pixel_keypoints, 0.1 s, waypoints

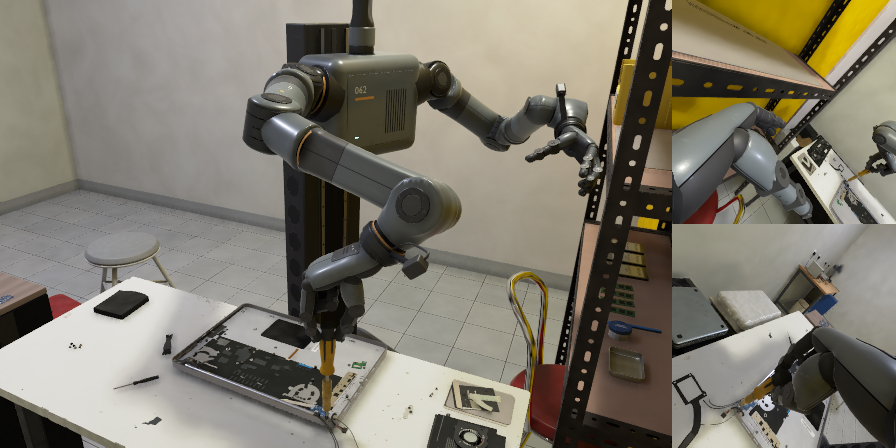R -13 149 719, -8 92 39, -99 -13 8, 7, tips 16 29 123, 25 60 125, 6 45 63, -14 43 56. L 447 -115 1041, -76 55 -34, -60 -42 68, 96, tips 17 13 122, 29 -106 124, 6 -107 125, -18 -107 121. Camera 582, 1 -92 -38

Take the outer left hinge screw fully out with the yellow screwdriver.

R497543500497658501484655500t504518495i498482493m500500501r500500501 L754371500
